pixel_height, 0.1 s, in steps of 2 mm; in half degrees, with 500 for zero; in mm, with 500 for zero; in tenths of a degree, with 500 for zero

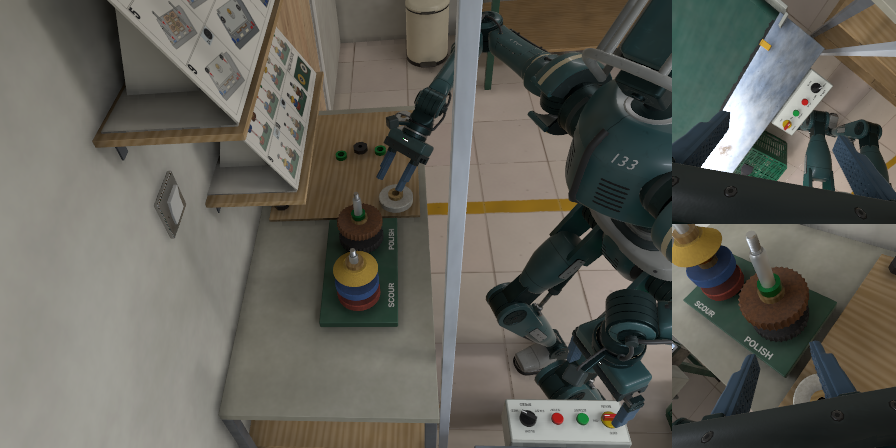R 22 964 1009, -52 71 -47, -67 0 74, 54. L 320 894 413, 0 100 0, -31 0 95, 110. Base. Camera 1906, -9 74 67, 99 12 0

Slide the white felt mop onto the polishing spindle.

R393177456500504500500 B500500500
